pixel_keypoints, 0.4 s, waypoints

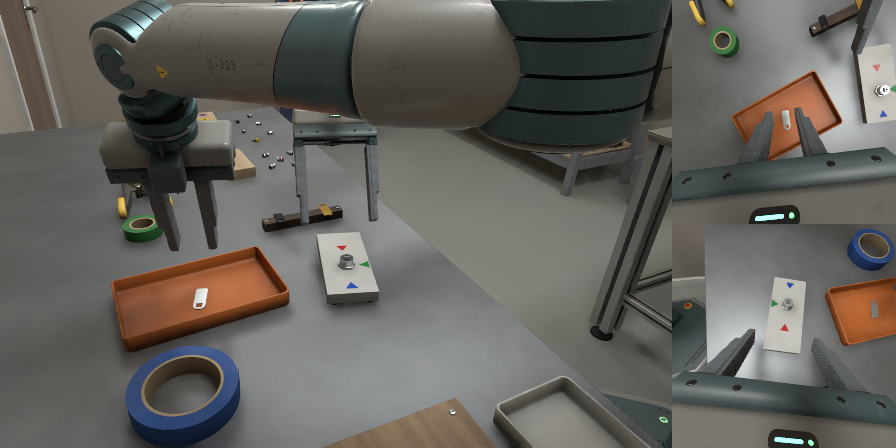R 5 -14 763, 6 99 -10, -99 5 -11, 96. L -183 17 625, -5 67 74, 99 -4 11, 36. Camera 417, 2 -87 -48

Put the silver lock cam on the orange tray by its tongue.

R497307479538418479464423478 L334355459376471465330474465
